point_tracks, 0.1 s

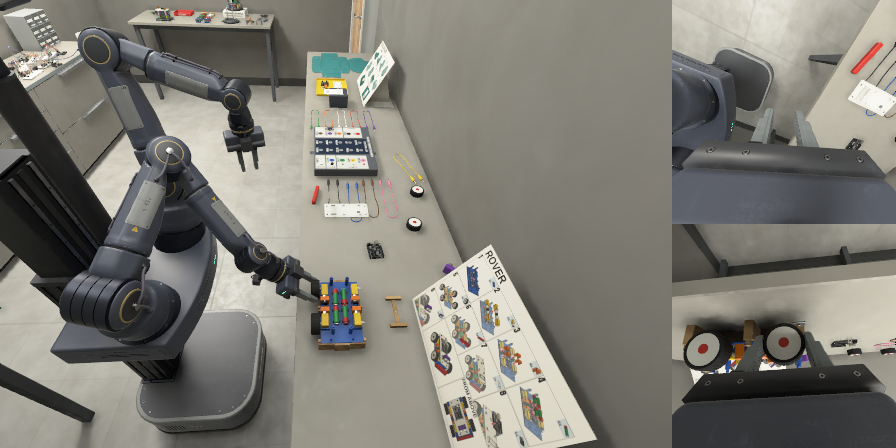R -70 197 930, 68 49 55, -5 -71 70, 56. L -276 -185 981, -4 70 71, 92 -24 29, 30. Base. Camera 853, 4 -70 -71
0: (280.9, 272.3, 0.864)
1: (311.6, 299.5, 0.903)
2: (311.7, 277.8, 0.956)
10: (242.0, 130.4, 0.896)
11: (256.3, 163.5, 0.988)
12: (240.6, 166.4, 0.974)
base: (0.000, 0.000, 0.000)

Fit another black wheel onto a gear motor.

0: (282.6, 272.3, 0.865)
1: (313.2, 298.0, 0.907)
2: (313.2, 279.2, 0.954)
10: (241.9, 130.4, 0.896)
11: (256.3, 163.5, 0.988)
12: (240.6, 166.4, 0.974)
